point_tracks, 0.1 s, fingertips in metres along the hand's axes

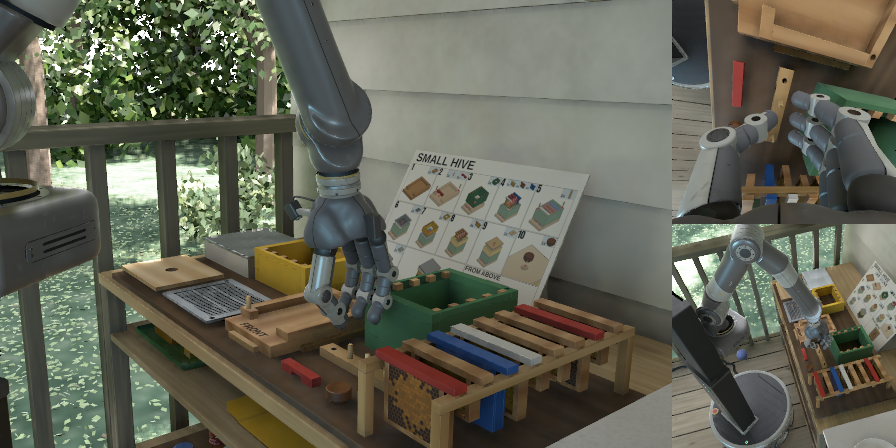R 19 122 991, 8 95 31, 68 -28 67, 15, tips 0 -21 174, 30 18 177, 0 18 177, -30 18 177. Base. Camera 445, 0 -97 -23
0: (341.7, 229.4, 0.954)
1: (340.2, 312.8, 0.979)
2: (356.5, 303.8, 1.003)
3 thumb: (0.000, -0.021, 0.174)
4 index: (0.030, 0.018, 0.177)
5 middle: (0.000, 0.018, 0.177)
6 ring: (-0.030, 0.018, 0.177)
base: (0.000, 0.000, 0.000)

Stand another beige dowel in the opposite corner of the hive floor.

0: (341.6, 229.5, 0.953)
1: (339.1, 313.5, 0.978)
2: (357.5, 303.4, 1.004)
3 thumb: (0.000, -0.023, 0.175)
4 index: (0.030, 0.020, 0.178)
5 middle: (0.000, 0.020, 0.178)
6 ring: (-0.030, 0.020, 0.178)
